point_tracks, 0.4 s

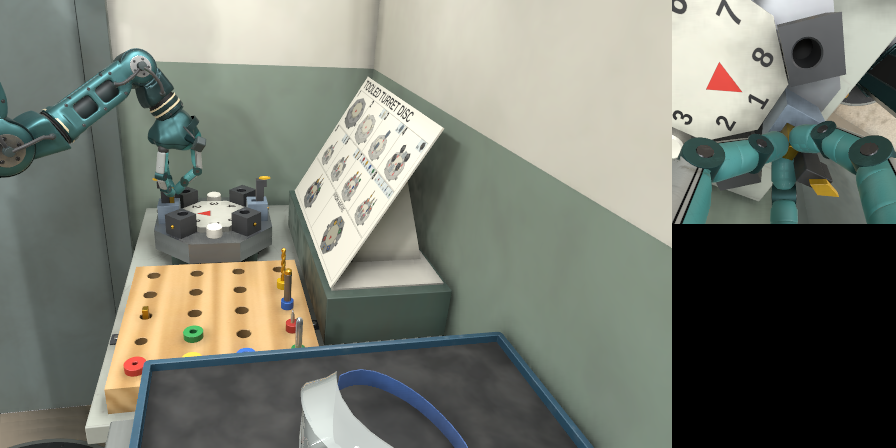R -330 -73 1077, -13 90 41, -96 -1 -28, 5, tips 0 -6 149, 12 7 151, -11 6 151. Base. Camera 1387, 6 -91 -42
0: (173.7, 129.8, 1.028)
1: (179.7, 187.3, 1.081)
2: (167.0, 186.9, 1.074)
3: (0.000, -0.006, 0.149)
4: (0.012, 0.007, 0.151)
5: (-0.011, 0.006, 0.151)
base: (0.000, 0.000, 0.000)

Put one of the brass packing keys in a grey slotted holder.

0: (174.0, 133.3, 1.031)
1: (178.8, 190.4, 1.083)
2: (168.5, 190.1, 1.078)
3: (0.000, -0.002, 0.147)
4: (-0.005, 0.001, 0.141)
5: (0.007, 0.001, 0.142)
